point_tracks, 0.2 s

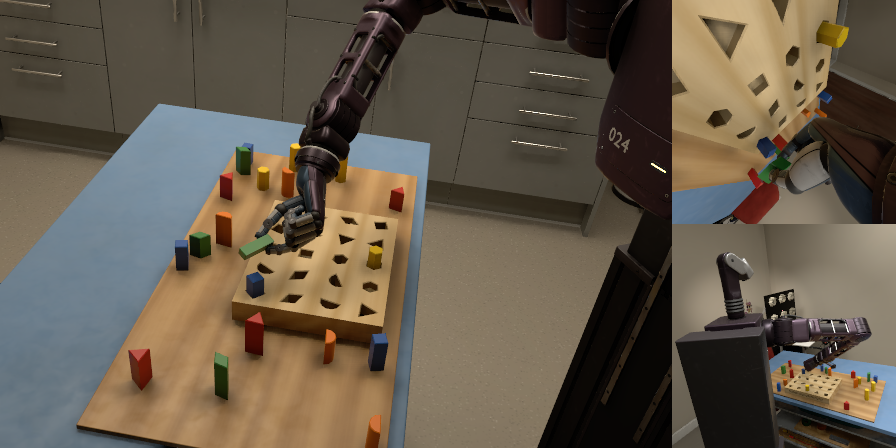R -95 23 945, -82 52 -23, 57 79 -24, 4, tips 13 28 104, 13 52 105, 6 38 53, -8 36 47, -18 36 42. Base. Camera 675, 8 -81 -58
0: (337.9, 195.4, 0.972)
1: (262.1, 232.8, 0.948)
2: (271.7, 246.7, 0.942)
3: (0.013, 0.028, 0.104)
4: (0.013, 0.052, 0.105)
5: (0.006, 0.038, 0.053)
6: (-0.008, 0.036, 0.047)
7: (-0.018, 0.036, 0.042)
base: (0.000, 0.000, 0.000)

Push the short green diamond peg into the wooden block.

0: (345.2, 190.0, 0.948)
1: (267.7, 224.7, 0.962)
2: (273.0, 236.6, 0.955)
3: (0.014, 0.040, 0.101)
4: (0.015, 0.040, 0.102)
5: (0.005, 0.038, 0.052)
